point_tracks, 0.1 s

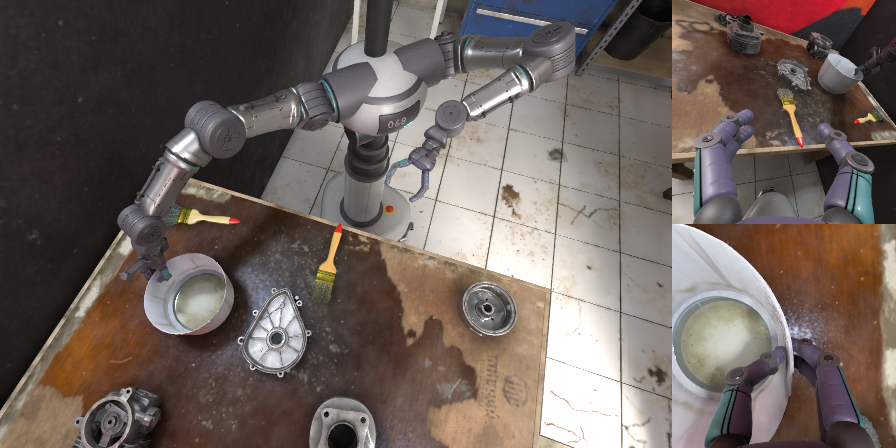R -391 121 732, -20 69 69, -93 -36 10, 0, tips 0 -2 94, 8 4 96, -8 4 96. L 138 -73 700, -56 82 11, -83 -56 -2, 53, tips 0 34 96, 8 -30 97, -8 -30 97. Camera 796, -1 -42 -91
0: (146.9, 242.5, 0.649)
1: (161.6, 279.8, 0.731)
2: (153.7, 276.3, 0.733)
3: (0.000, -0.002, 0.094)
4: (0.008, 0.004, 0.096)
5: (-0.008, 0.004, 0.096)
10: (434.4, 140.1, 0.687)
11: (386.5, 178.6, 0.699)
12: (414.9, 198.1, 0.701)
13: (0.000, 0.034, 0.096)
14: (0.008, -0.030, 0.097)
15: (-0.008, -0.030, 0.097)

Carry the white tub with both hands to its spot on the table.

0: (156.5, 234.3, 0.655)
1: (170.3, 272.3, 0.737)
2: (162.3, 269.1, 0.739)
3: (0.000, 0.026, 0.064)
4: (0.008, -0.023, 0.073)
5: (-0.008, -0.024, 0.073)
10: (424.0, 145.3, 0.687)
11: (378.5, 185.4, 0.702)
12: (401.6, 201.4, 0.704)
13: (0.000, 0.028, 0.096)
14: (0.008, -0.021, 0.097)
15: (-0.008, -0.021, 0.097)
